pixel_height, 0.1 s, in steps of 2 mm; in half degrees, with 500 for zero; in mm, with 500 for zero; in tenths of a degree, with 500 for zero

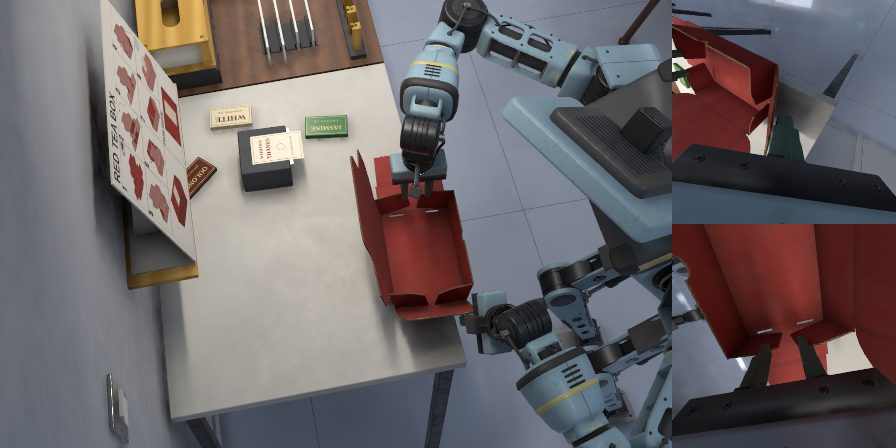R 99 1585 1005, -1 100 0, -99 -1 -11, 37. L 182 1566 698, -37 83 42, 10 48 -87, 0. Base. Camera 2468, -4 86 51, 100 5 0

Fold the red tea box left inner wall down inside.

R415195434500500499503 L455344441478496505501 B500500500
